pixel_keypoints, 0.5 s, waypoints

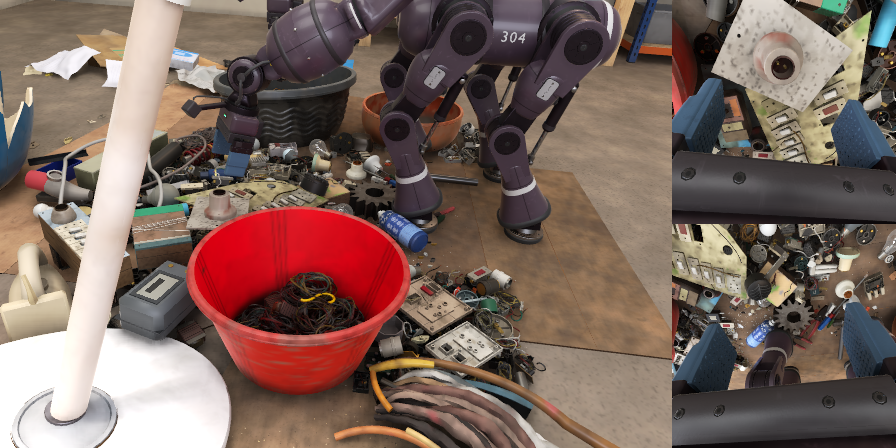R -127 -428 1227, -6 84 53, 7 -53 85, 94. L -217 -132 1055, -32 86 41, -41 -51 76, 94. Camera 719, 6 -84 -53

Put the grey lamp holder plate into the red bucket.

R445147500 L400378535378441525390473540
